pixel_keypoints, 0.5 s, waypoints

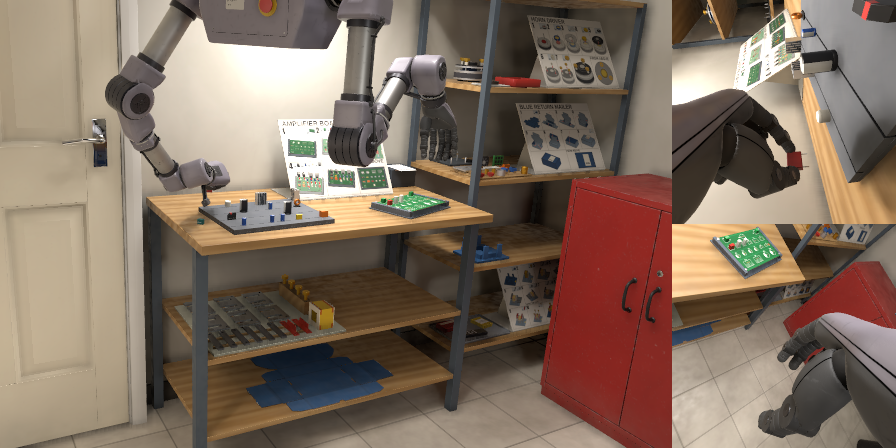R 242 -179 1717, -11 99 7, 48 0 88, 60, tips 15 9 125, 24 84 126, 5 84 125, -14 85 122, -36 84 110. L -395 -115 2078, -48 24 85, -79 31 -53, 5, tips 14 -32 124, 22 -61 126, 5 -44 68, -12 -41 60, -27 -38 55. Base. Camera 564, 6 -96 -27

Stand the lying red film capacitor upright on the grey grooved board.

R598326500585393498597397502t500500500i500500500m500499500r500501500l500500500 L386447505371463506375461503t501495499i499506498m500500500r500500500l500500500 B500500500
